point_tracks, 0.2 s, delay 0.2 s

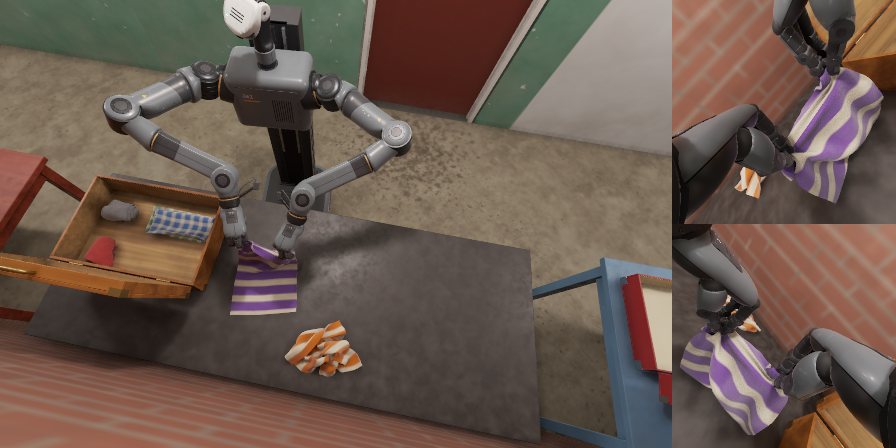R -309 56 1056, -5 58 81, 20 80 -56, 0, tips 18 41 123, 24 55 126, 6 53 125, -13 48 121. L -176 94 1088, -6 57 82, 45 -72 53, 0, tips 15 -39 124, 24 -52 125, 6 -54 126, -13 -47 121. Base. Camera 1999, 3 -39 -92
0: (235.6, 218.6, 0.959)
1: (242.8, 237.3, 1.062)
2: (243.1, 242.3, 1.051)
3: (0.018, 0.041, 0.123)
4: (0.024, 0.055, 0.126)
5: (0.006, 0.053, 0.125)
6: (-0.013, 0.048, 0.121)
10: (281.2, 231.1, 0.990)
11: (285.5, 248.0, 1.093)
12: (282.4, 252.4, 1.083)
13: (0.015, -0.039, 0.124)
14: (0.024, -0.052, 0.125)
15: (0.006, -0.054, 0.126)
16: (-0.013, -0.047, 0.121)
base: (0.000, 0.000, 0.000)

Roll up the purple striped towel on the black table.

0: (238.1, 216.6, 0.982)
1: (245.3, 234.0, 1.087)
2: (245.6, 238.9, 1.076)
3: (0.023, 0.078, 0.101)
4: (0.022, 0.024, 0.110)
5: (0.006, 0.040, 0.118)
6: (-0.012, 0.048, 0.121)
10: (283.6, 229.1, 1.014)
11: (288.0, 244.9, 1.119)
12: (285.0, 249.3, 1.109)
13: (0.023, -0.081, 0.100)
14: (0.022, -0.025, 0.111)
15: (0.006, -0.039, 0.118)
16: (-0.013, -0.048, 0.121)
